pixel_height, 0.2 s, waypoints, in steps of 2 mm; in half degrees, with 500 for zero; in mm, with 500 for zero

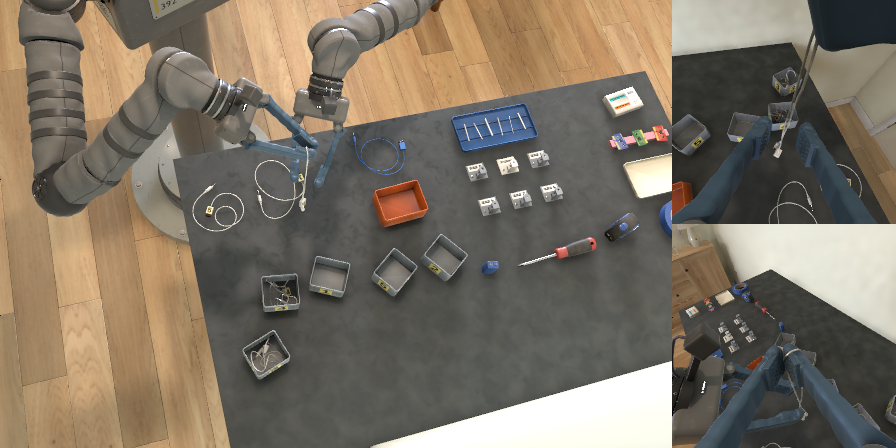R 54 1004 508, 85 47 -22, -25 0 -97, 0. L 61 1135 517, -14 64 -76, -98 0 18, 30. Camera 2226, 10 93 35, 99 -10 0

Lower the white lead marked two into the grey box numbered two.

R307148611500500501500 L306182544501500500470
